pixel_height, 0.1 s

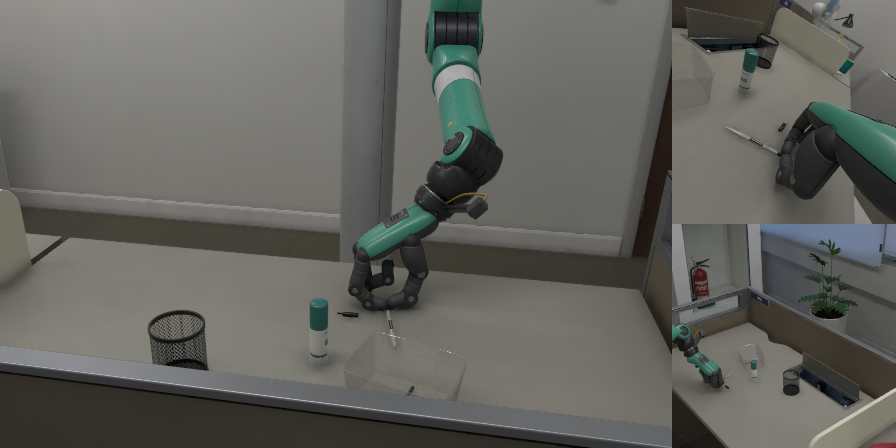R 83 526 887, 1 99 -10, -100 1 -2, 0, tips 24 47 133, 28 67 136, 9 55 79. Camera 525, 0 40 92, 100 -1 0

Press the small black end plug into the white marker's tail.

R384307000500500500501t500497500i500503500m500500500
